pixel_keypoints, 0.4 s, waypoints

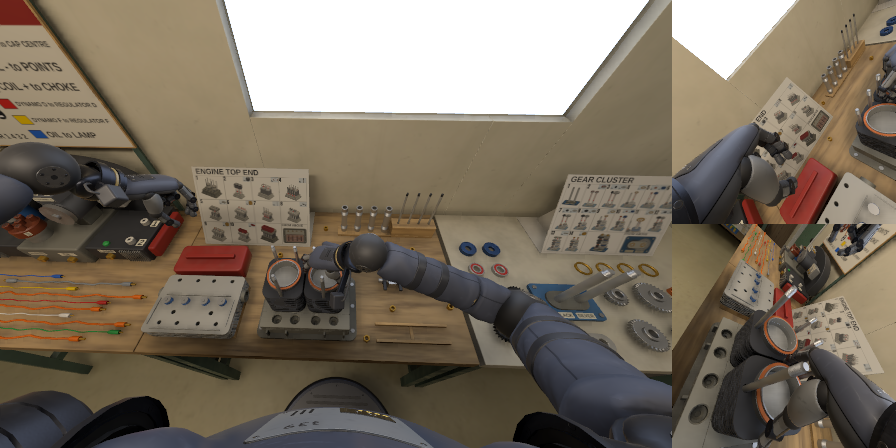R -29 140 610, 5 56 83, -90 -33 29, 96, tips 16 -11 123, 24 105 124, 6 105 125, -10 40 66, -21 39 59. L -359 -17 524, 0 65 76, -44 68 -58, 24, tips 15 -27 124, 24 -67 125, 6 -67 125, -10 -40 66, -22 -39 59. Base. Head 2 49. Camera 740, 0 -65 -76

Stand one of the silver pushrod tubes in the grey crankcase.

R479476241t500500500i500501500m500500500r500500500l500500499 L315425500t500500500i500500500m500501500r500500500l500500500
